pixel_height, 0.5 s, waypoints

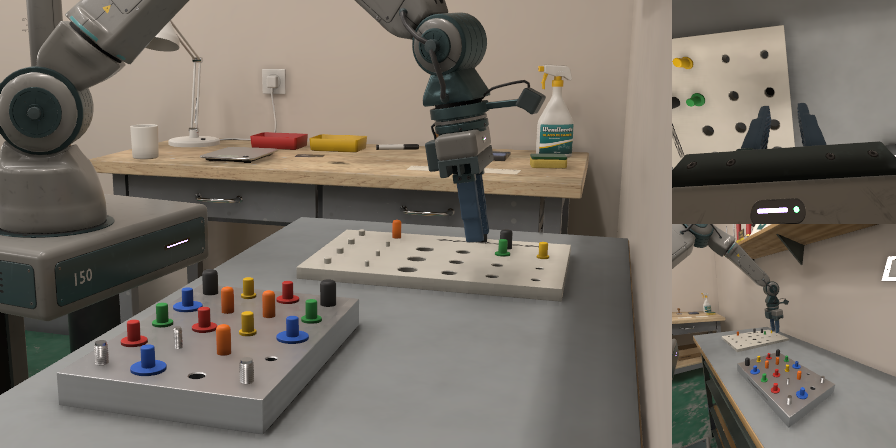R 171 234 1030, 17 98 -6, -31 0 -95, 31. Camera 315, 0 22 98, 100 0 0

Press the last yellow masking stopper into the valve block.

R543216073501499500500
